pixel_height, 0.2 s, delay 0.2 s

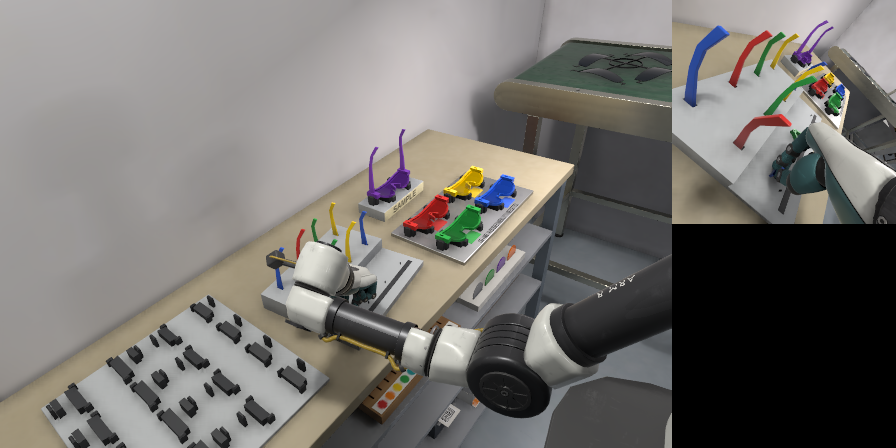R -33 668 674, 0 100 0, 43 0 90, 0, tips 14 39 124, 23 47 125, 7 54 126, -10 40 63, -21 40 57. Base. Camera 697, -5 56 82, 100 9 0

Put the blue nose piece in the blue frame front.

R347302048t502509497i500500499m500496498r500500496l500500497 B500500500
